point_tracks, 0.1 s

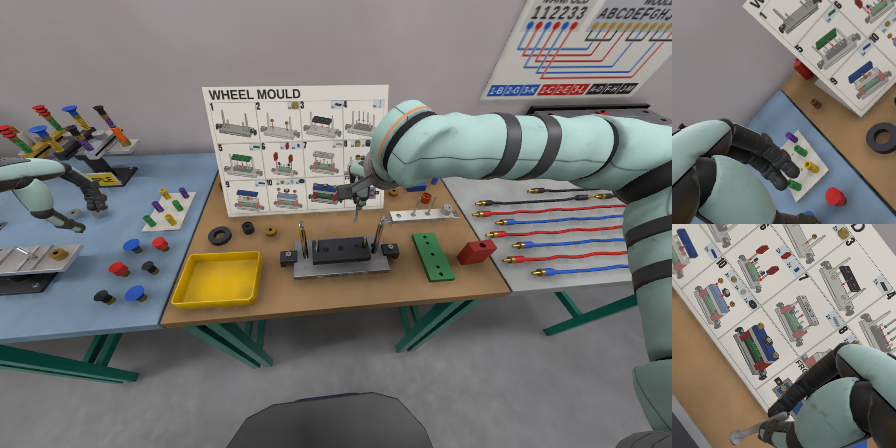R 44 -43 441, -2 64 77, -26 -74 62, 0, tips 13 32 104, 13 48 105, 5 37 59. L -368 -14 329, -2 64 76, 10 76 -64, 30, tips 13 -18 105, 20 -60 105, 6 -61 106. Base. Head -6 39. Camera 1304, 2 -64 -76
0: (364.4, 145.9, 0.349)
1: (358.8, 204.6, 0.435)
2: (355.5, 197.7, 0.447)
3: (0.013, 0.032, 0.104)
4: (0.013, 0.048, 0.105)
5: (0.005, 0.037, 0.059)
10: (-9.6, 136.8, 0.238)
11: (73.6, 226.4, 0.313)
12: (94.5, 201.6, 0.345)
13: (0.013, -0.018, 0.105)
14: (0.020, -0.060, 0.105)
15: (0.006, -0.061, 0.106)
base: (0.000, 0.000, 0.000)
head: (-0.101, 0.676)

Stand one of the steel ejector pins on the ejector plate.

0: (340.2, 159.8, 0.338)
1: (339.3, 217.2, 0.424)
2: (336.4, 209.7, 0.436)
3: (0.013, 0.035, 0.103)
4: (0.013, 0.046, 0.104)
5: (0.005, 0.037, 0.060)
10: (-10.1, 136.9, 0.238)
11: (73.4, 226.6, 0.313)
12: (94.3, 201.6, 0.345)
14: (0.020, -0.059, 0.105)
15: (0.006, -0.060, 0.106)
head: (-0.099, 0.676)
